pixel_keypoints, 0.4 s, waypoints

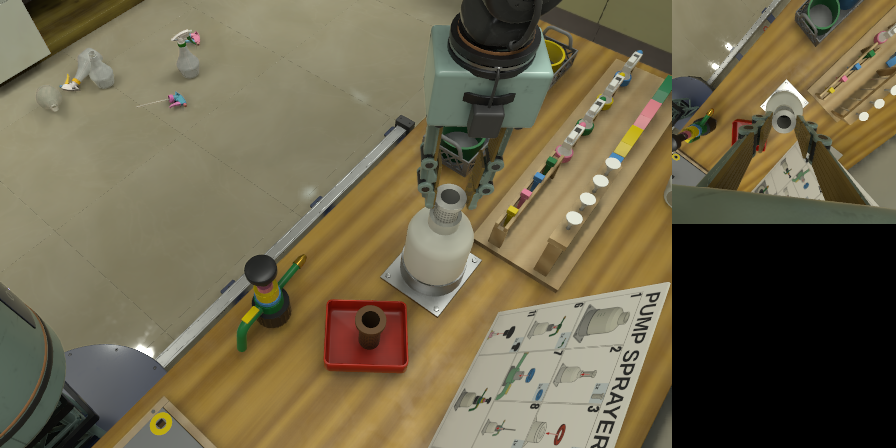R 163 -48 757, 1 56 83, 100 3 -3, 45. Base. Camera 1597, -2 -56 -83

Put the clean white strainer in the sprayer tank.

R625387542590469537632470537
